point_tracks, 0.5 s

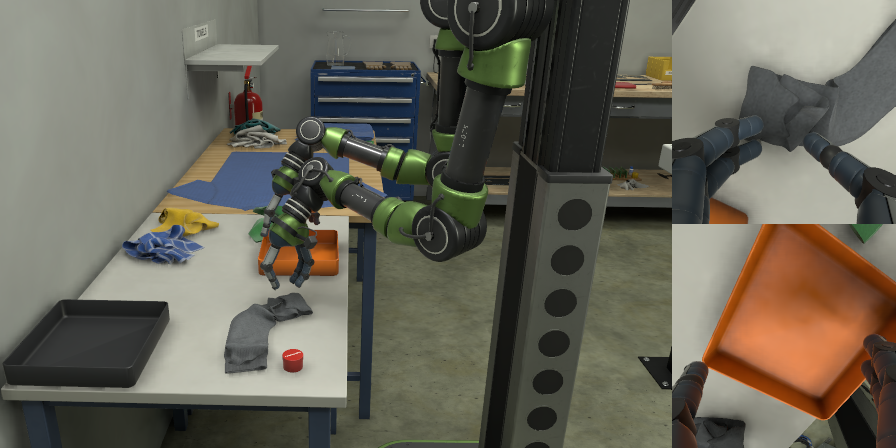R -116 2 1568, -1 93 37, 80 -22 56, 126, tips 0 -75 145, 12 74 147, -12 74 146. L -110 124 1353, -9 95 31, -80 12 -59, 34, tips 0 25 145, 12 -26 146, -12 -26 147. Base. Camera 686, 1 -93 -37
0: (288.1, 178.4, 1.524)
1: (264.2, 230.0, 1.528)
2: (312.8, 217.5, 1.609)
3: (0.000, -0.075, 0.145)
4: (0.012, 0.074, 0.147)
5: (-0.012, 0.074, 0.146)
10: (288.3, 227.9, 1.316)
11: (274.3, 281.8, 1.337)
12: (295.2, 277.5, 1.369)
13: (0.000, 0.025, 0.145)
14: (0.012, -0.026, 0.146)
15: (-0.012, -0.026, 0.147)
base: (0.000, 0.000, 0.000)

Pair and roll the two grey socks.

0: (287.9, 178.5, 1.524)
1: (264.1, 230.1, 1.528)
2: (312.7, 217.6, 1.609)
10: (280.4, 242.5, 1.317)
11: (271.5, 295.7, 1.347)
12: (291.5, 289.2, 1.376)
14: (0.012, -0.024, 0.146)
15: (-0.012, -0.025, 0.146)
